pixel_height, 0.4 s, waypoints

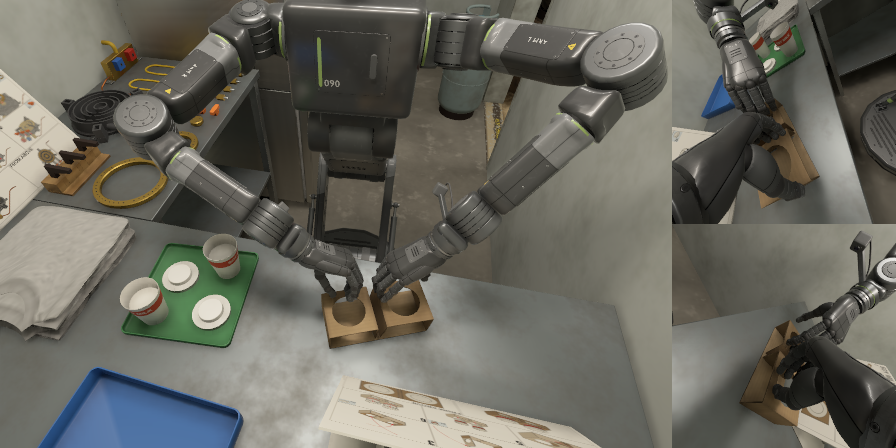R 5 691 404, 14 93 -33, 98 -9 17, 15, tips 15 32 124, 21 62 126, 4 62 125, -13 63 122, -28 65 109. L 136 687 424, 4 100 0, 98 -4 17, 81, tips 15 2 124, 20 -93 126, 3 -95 126, -13 -96 121, -28 -97 106. Base. Camera 763, 0 76 65, 100 0 0

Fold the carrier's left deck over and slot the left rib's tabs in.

R339290065501500500503t503497501i500500500m500500500r500500500l500500500 L402279081501500498501t499499500i501498500m500500501r500500500l500500500 B500500500
